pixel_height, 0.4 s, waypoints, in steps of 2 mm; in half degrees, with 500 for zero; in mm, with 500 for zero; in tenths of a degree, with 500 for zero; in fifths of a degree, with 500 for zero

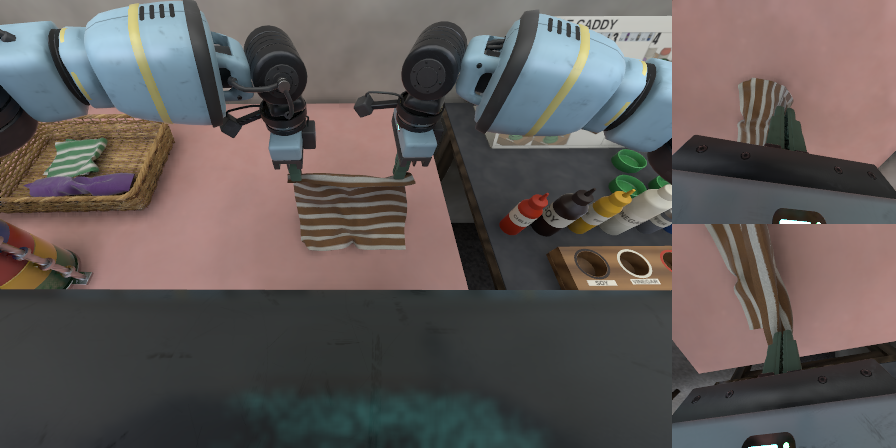R 125 400 350, -1 100 -1, -2 0 100, 2. L -79 403 349, 0 100 0, -3 0 100, 2. Base. Head 0 60. Camera 1354, 0 87 50, 100 0 0

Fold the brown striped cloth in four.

R394166467500500500501 L297168465500500500501 B500500500
